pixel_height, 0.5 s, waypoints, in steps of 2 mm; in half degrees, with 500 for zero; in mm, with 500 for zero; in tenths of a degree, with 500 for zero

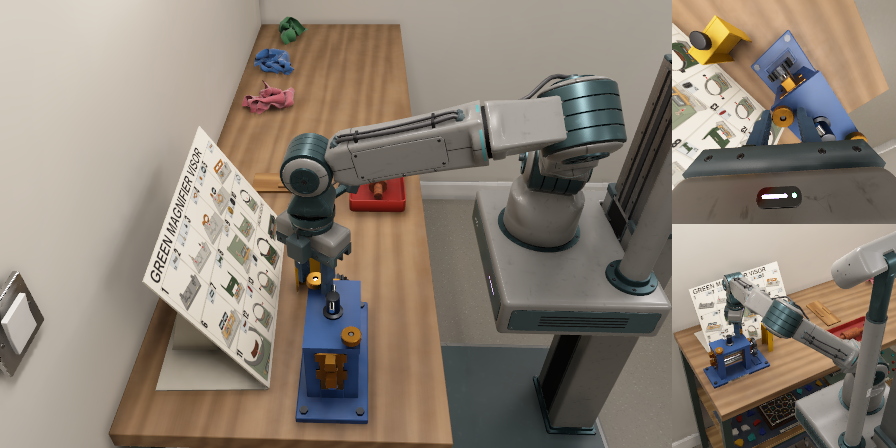R -44 658 639, 0 100 0, 80 0 -60, 37. Base. Camera 1684, -1 65 76, 100 2 0

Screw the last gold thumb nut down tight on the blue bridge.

R315279513500368500500 B500500500
